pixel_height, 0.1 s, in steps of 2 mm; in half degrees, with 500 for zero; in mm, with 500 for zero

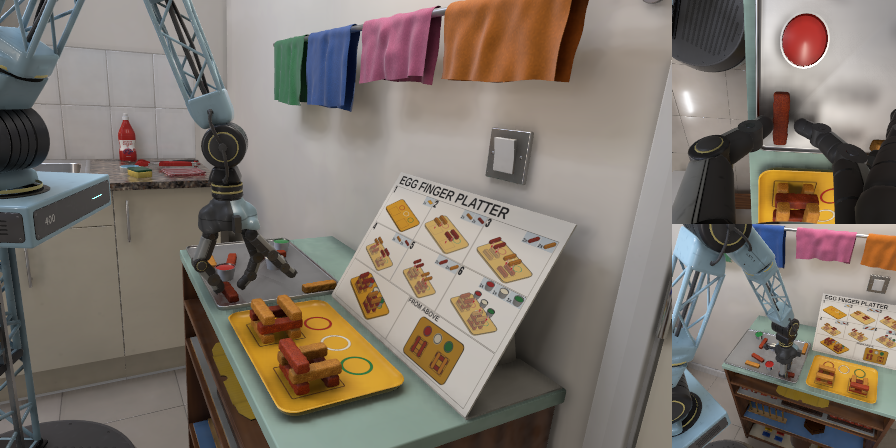R -196 380 895, 2 100 1, 88 -3 47, 25, tips 0 -26 176, 30 124 157, 0 23 178, -30 122 159. Camera 1277, 1 27 96, 100 -5 0

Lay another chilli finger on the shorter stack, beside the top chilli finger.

R231280448500500500501t500500500i500500500m500500500r500504496
